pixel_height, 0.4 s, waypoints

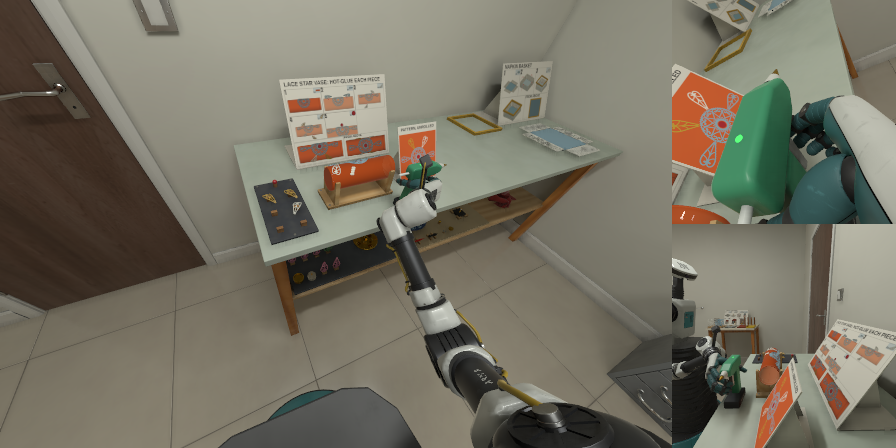R 273 411 577, -19 39 90, 98 5 19, 80, tips 15 -3 125, 21 92 125, 4 92 125, -13 92 122, -27 92 108. Base. Camera 506, 4 74 68, 100 -6 0

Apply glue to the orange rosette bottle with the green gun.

R415181096500500500497t500504500i500500500m500500500r500499500l500502500 B500500500
